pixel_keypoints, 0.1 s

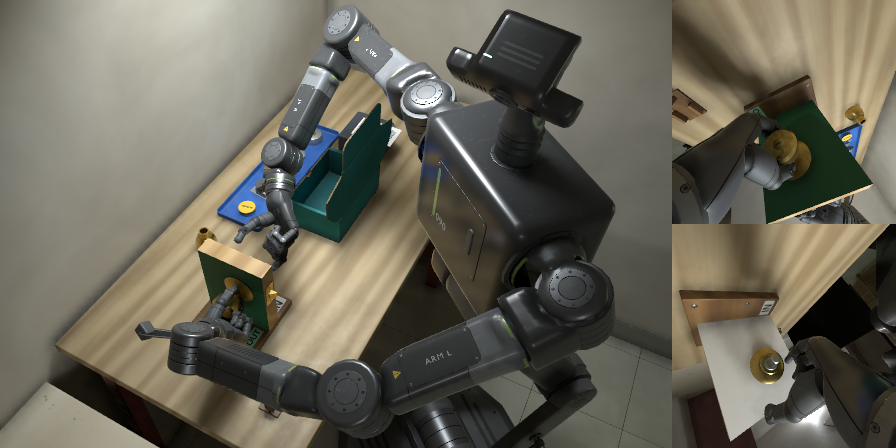R -164 61 1266, -57 63 -53, 66 73 16, 47, tips 15 3 124, 15 87 122, 6 44 74, -10 40 66, -21 39 60. L -201 144 1234, 25 -68 69, -3 -72 -70, 20, tips 15 -31 123, 24 -69 124, 6 -63 123, -10 -43 56, -22 -42 51. Base. Camera 1939, 0 -68 -74

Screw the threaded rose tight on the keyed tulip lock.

R453507505408552512427579512t501512484i500496493m500500500r500500499l500500500 L376676504398596507400607499t505477491i498513497m499506501r500500500l501501500 B500500500
